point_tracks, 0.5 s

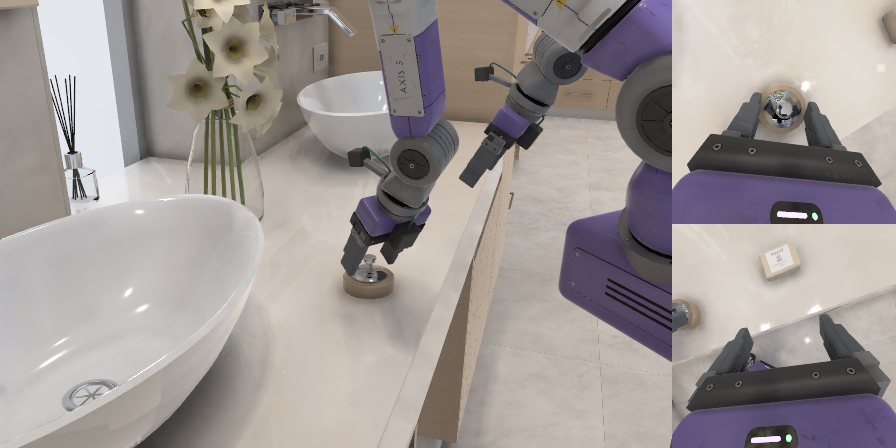R 244 -94 1101, -43 71 56, 48 -34 81, 94. L 50 51 962, -27 63 73, 85 -20 49, 61. Camera 465, 0 -92 -38
0: (519.6, 110.3, 1.034)
1: (467.8, 177.1, 1.055)
2: (488.2, 158.9, 1.147)
10: (395.6, 204.1, 0.875)
11: (390.6, 251.0, 0.981)
12: (345.8, 263.5, 0.942)

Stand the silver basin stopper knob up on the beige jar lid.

0: (519.7, 110.3, 1.034)
1: (467.8, 177.1, 1.055)
2: (488.3, 158.9, 1.147)
10: (386.7, 141.2, 0.839)
11: (392.8, 198.5, 0.951)
12: (327.4, 214.1, 0.893)
